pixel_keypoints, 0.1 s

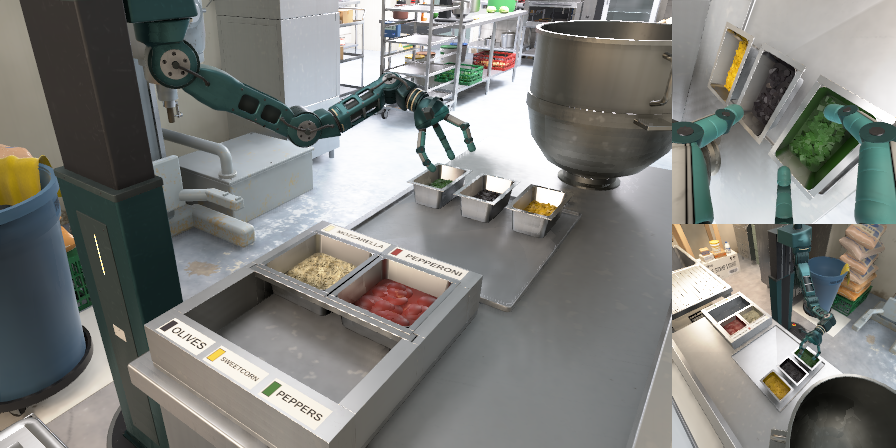R 296 -175 1321, 46 88 7, -64 28 71, 105, tips 0 -61 152, 53 30 153, -53 30 152. Base. Camera 1446, -1 -89 -46

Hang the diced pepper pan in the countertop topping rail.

R592335500632384502595409498t500501500i500500500m499501501 B500500500
